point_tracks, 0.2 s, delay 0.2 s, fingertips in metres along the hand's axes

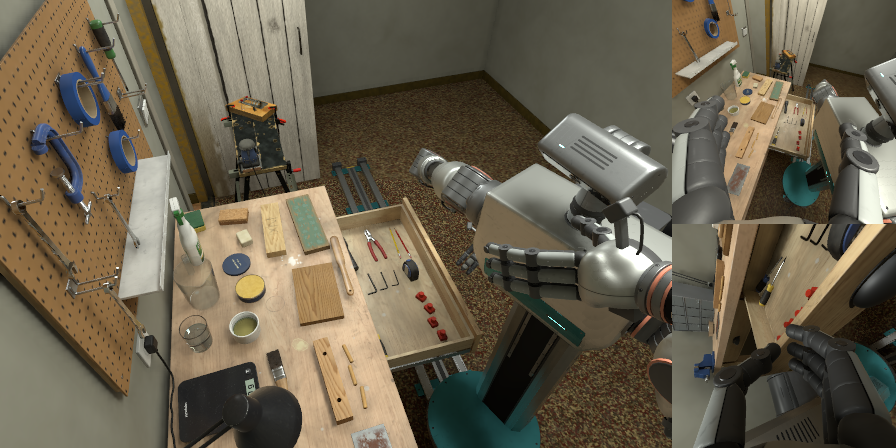R 448 145 1472, -68 73 3, 19 14 97, 6, tips 0 -13 145, 23 11 146, 0 11 147, -23 12 147. L 278 27 575, -37 -26 89, 89 -37 27, 126, tips 0 76 145, 23 -74 147, 0 -74 147, -23 -74 147. Base. Camera 1318, -4 -70 -71
0: (488.2, 239.6, 1.469)
1: (464.7, 264.8, 1.460)
2: (463.9, 265.1, 1.485)
3 thumb: (0.000, -0.013, 0.145)
4 index: (0.023, 0.011, 0.146)
5 middle: (0.000, 0.011, 0.147)
6 ring: (-0.023, 0.012, 0.147)
10: (627.8, 276.0, 0.469)
11: (580.2, 223.1, 0.595)
12: (497.8, 264.2, 0.556)
13 thumb: (0.000, 0.076, 0.145)
14 index: (0.023, -0.074, 0.147)
15 middle: (0.000, -0.074, 0.147)
16 ring: (-0.023, -0.074, 0.147)
base: (0.000, 0.000, 0.000)

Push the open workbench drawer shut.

0: (494.3, 250.5, 1.495)
1: (468.4, 273.6, 1.510)
2: (470.4, 274.7, 1.531)
3 thumb: (0.000, -0.012, 0.145)
10: (628.0, 276.0, 0.469)
11: (580.3, 223.0, 0.595)
12: (497.9, 264.2, 0.556)
